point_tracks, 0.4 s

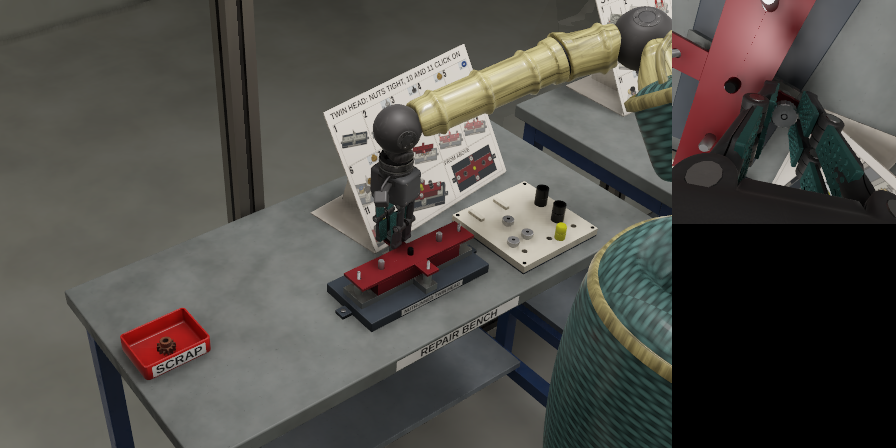R 110 15 1836, 1 79 61, -76 -39 52, 23. Base. Camera 1211, 0 -80 -60
0: (394.5, 179.2, 1.763)
1: (401.4, 235.1, 1.825)
2: (383.8, 226.2, 1.847)
base: (0.000, 0.000, 0.000)

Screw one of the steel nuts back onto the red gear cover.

0: (394.7, 179.0, 1.761)
1: (404.1, 235.0, 1.823)
2: (381.4, 226.1, 1.845)
